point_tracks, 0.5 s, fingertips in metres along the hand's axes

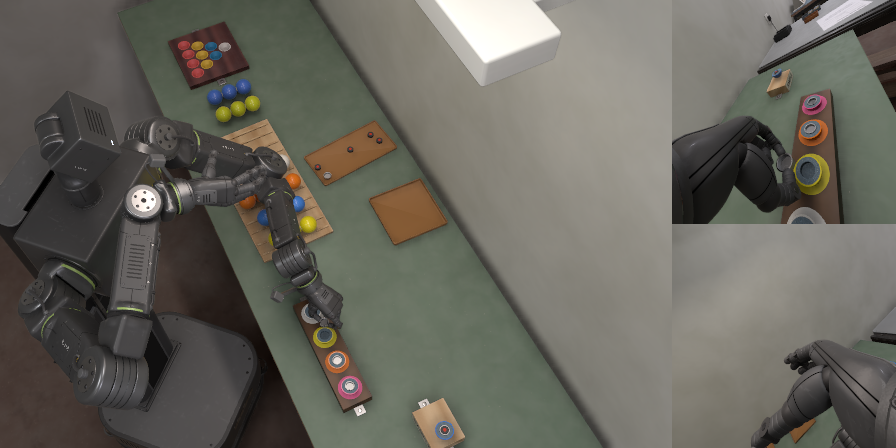R -183 -114 1422, 36 -62 70, 93 33 -19, 81, tips 13 -10 103, 18 89 104, 3 90 105, -11 90 102, -24 88 86. L -26 233 1795, -4 61 79, -87 -41 28, 9, tips 14 -24 90, 15 -53 92, 5 -37 56, -8 -34 50, -18 -34 45. Base. Camera 1729, -3 -52 -85
0: (205.8, 200.3, 1.339)
1: (212.2, 153.1, 1.432)
2: (261.1, 169.9, 1.413)
3 thumb: (0.013, -0.010, 0.103)
4 index: (0.018, 0.089, 0.104)
5 middle: (0.003, 0.090, 0.105)
6 ring: (-0.011, 0.090, 0.102)
7 little: (-0.024, 0.088, 0.086)
10: (325.5, 294.8, 1.701)
11: (318.7, 319.8, 1.799)
12: (329.4, 325.2, 1.791)
13 thumb: (0.014, -0.024, 0.090)
14 index: (0.015, -0.053, 0.092)
15 middle: (0.005, -0.037, 0.056)
16 ring: (-0.008, -0.034, 0.050)
17 little: (-0.018, -0.034, 0.045)
base: (0.000, 0.000, 0.000)

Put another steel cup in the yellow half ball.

0: (205.7, 200.0, 1.339)
1: (212.1, 152.7, 1.432)
2: (261.0, 169.5, 1.413)
10: (325.5, 306.5, 1.729)
11: (319.2, 331.1, 1.826)
12: (328.4, 336.0, 1.819)
13 thumb: (0.015, -0.025, 0.090)
14 index: (0.016, -0.049, 0.090)
16 ring: (-0.008, -0.035, 0.049)
17 little: (-0.018, -0.034, 0.044)
